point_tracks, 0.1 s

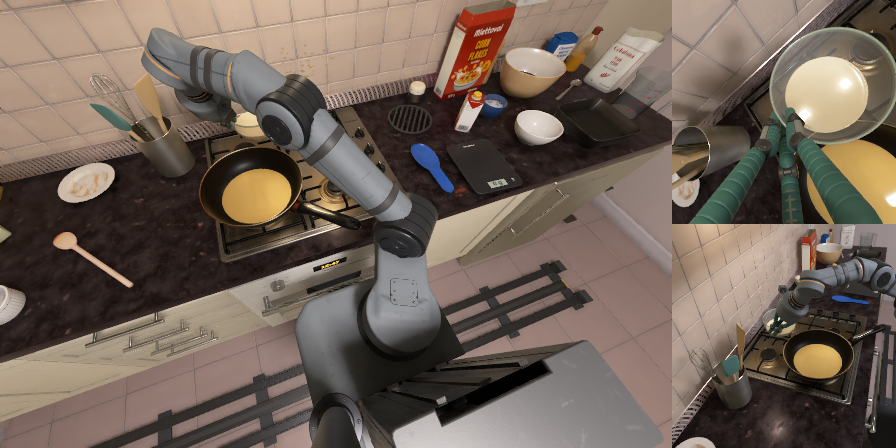R -306 -296 736, -9 -5 99, 94 -34 7, 9. Camera 656, 0 -51 -86
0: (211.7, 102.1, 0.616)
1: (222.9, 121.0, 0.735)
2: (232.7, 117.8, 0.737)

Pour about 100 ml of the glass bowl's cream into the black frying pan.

0: (201.7, 109.5, 0.588)
1: (217.3, 128.7, 0.707)
2: (224.5, 126.7, 0.708)
